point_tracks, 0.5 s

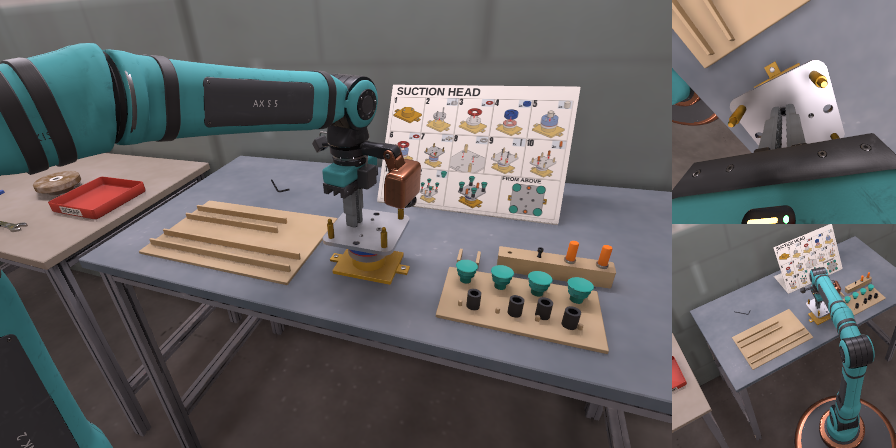R 35 -11 781, 8 86 51, 59 -46 67, 8. Camera 1315, -8 -86 -51
0: (349.4, 159.2, 0.719)
1: (349.2, 220.5, 0.772)
2: (357.3, 214.1, 0.790)

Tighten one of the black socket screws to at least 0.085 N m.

0: (349.3, 159.3, 0.719)
1: (348.2, 218.6, 0.778)
2: (357.9, 216.4, 0.783)
